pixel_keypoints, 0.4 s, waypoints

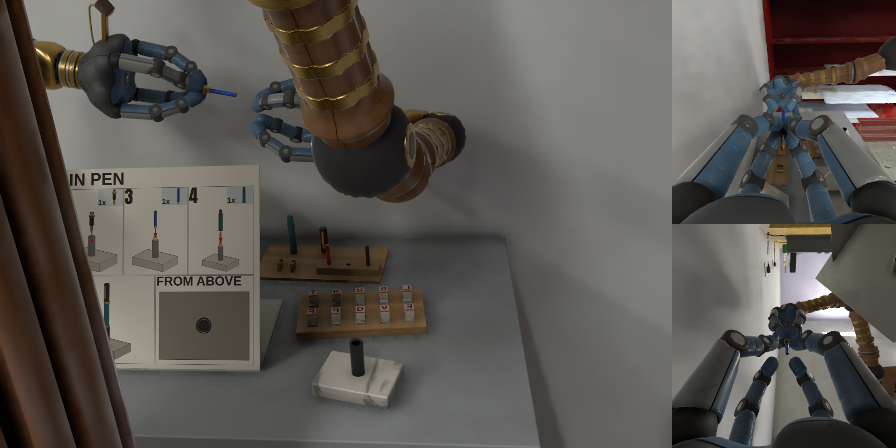R -115 -177 1198, -99 -15 8, -3 -30 -95, 30, tips 0 -25 179, 24 0 179, 0 25 178, -25 0 179. L -225 -214 1186, 99 17 -5, 0 -28 -96, 5, tips 0 12 179, 14 -1 179, 0 -13 179, -11 -1 179. Base. Camera 674, -7 -89 -45

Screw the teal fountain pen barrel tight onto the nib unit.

R504337505443376524430358523t500500500i500500500m500500500r500500500 L278287500349284495351293490t500488493i483501490m500516491r517501490 B500500500
